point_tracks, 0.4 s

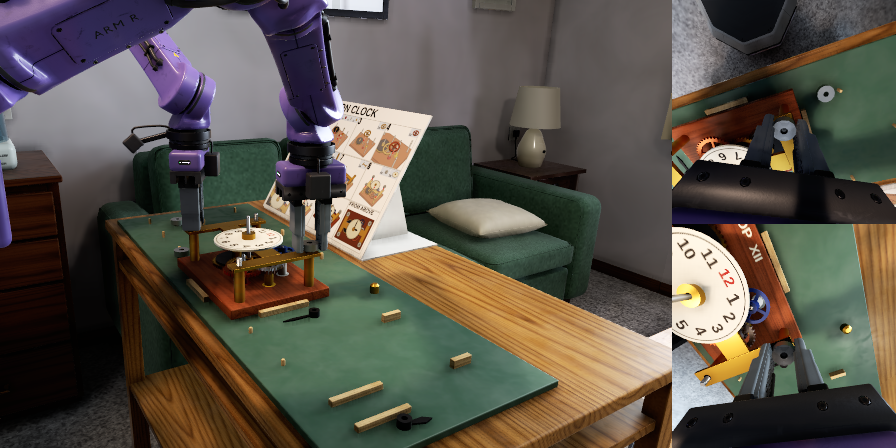R -40 27 865, -3 95 30, 94 -8 33, 27. L -240 -7 955, -3 95 30, -7 -30 95, 27. Base. Camera 1179, 3 -95 -30
0: (310.0, 163.2, 0.829)
1: (293.9, 242.2, 0.857)
2: (323.3, 239.6, 0.873)
10: (188.7, 148.0, 0.919)
11: (194.5, 214.9, 0.977)
12: (189.8, 223.1, 0.933)
base: (0.000, 0.000, 0.000)

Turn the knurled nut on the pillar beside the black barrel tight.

0: (309.8, 163.2, 0.829)
1: (303.9, 239.3, 0.871)
2: (313.7, 242.3, 0.859)
10: (188.9, 147.9, 0.920)
11: (197.6, 217.9, 0.961)
12: (186.1, 219.6, 0.950)
